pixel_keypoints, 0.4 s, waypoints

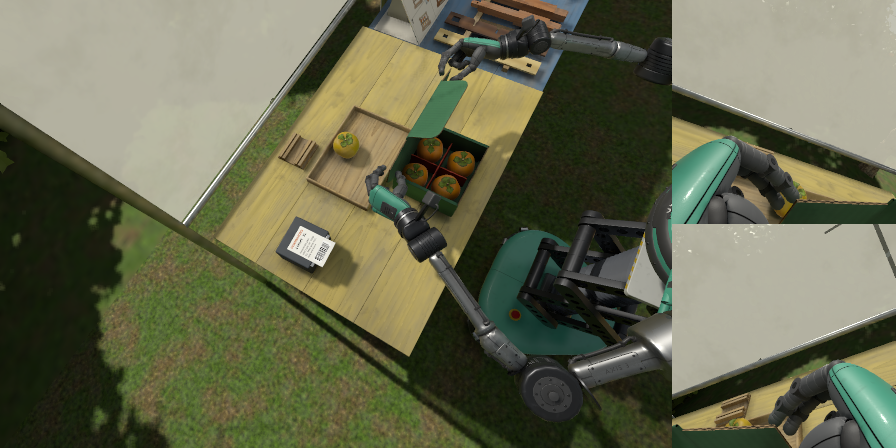R 302 -403 947, -65 70 29, -66 -71 24, 22, tips 15 27 124, 24 64 125, 6 65 125, -10 40 66, -21 39 59. L 131 -124 867, 22 -69 69, 97 22 -9, 24, tips 15 -26 124, 24 -64 126, 6 -67 125, -10 -40 66, -21 -40 59. Base. Camera 1809, -10 -33 -94

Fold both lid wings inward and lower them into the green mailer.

R643224496612286498605275495t500506500i500492500m500492500r500500500l500500500 L549465503560419503548416502t500494500i500510500m500510500r500500500l500500500 B500500500
